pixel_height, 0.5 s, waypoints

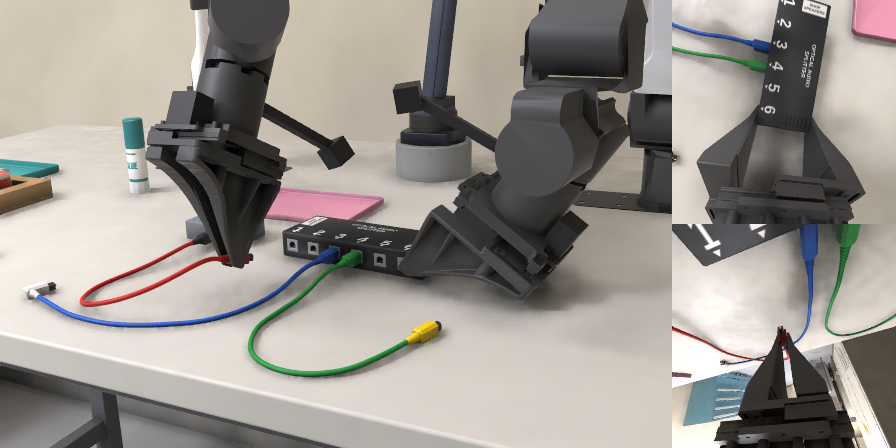R -95 220 650, -23 89 -39, 79 -6 -61, 9. L 71 239 687, -48 82 31, 53 -1 84, 60. Camera 256, -1 29 96, 100 4 0

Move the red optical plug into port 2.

R289254019525490491491 L425251017500500500490
